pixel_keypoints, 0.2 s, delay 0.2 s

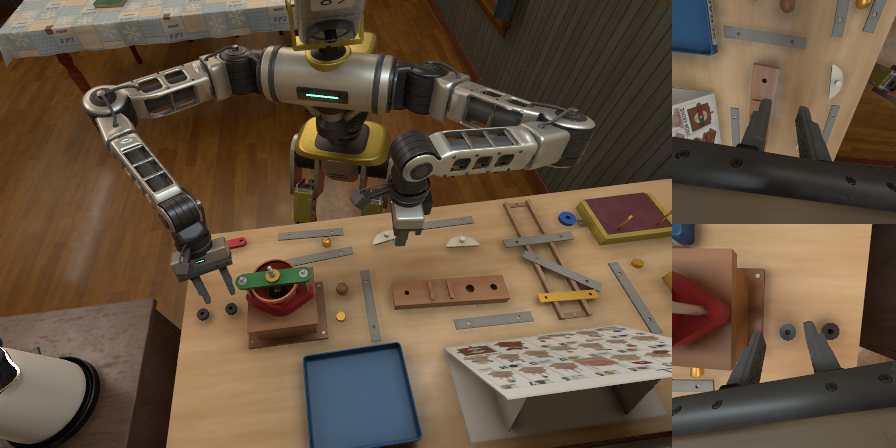R -259 153 797, 19 83 52, -93 32 -18, 44. L 126 17 715, 4 58 82, -1 -82 58, 29. Base. Camera 827, -4 -57 -82

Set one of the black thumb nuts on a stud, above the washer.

R368549533401603530374618530 L590449514579492512581522513 B500500500
